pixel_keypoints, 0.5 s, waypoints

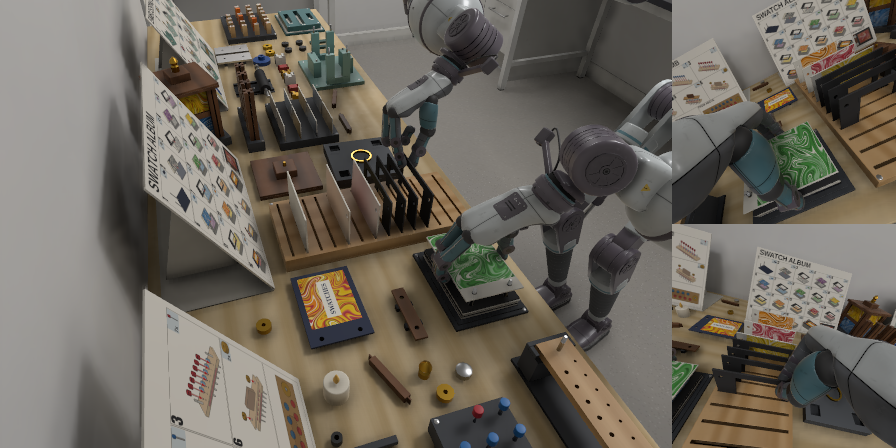R 143 -133 950, -1 91 41, -100 3 -8, 0, tips 22 47 153, 25 69 155, 9 55 93. L 233 61 810, -5 65 76, 95 -20 24, 98, tips 21 2 154, 29 -117 154, 6 -115 155. Base. Camera 650, -1 -74 -67

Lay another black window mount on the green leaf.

R574309500575400500564400500t502519494i503480492m500500496 L654494508658550507606569512t501488502i499510501m500501500 B500500500
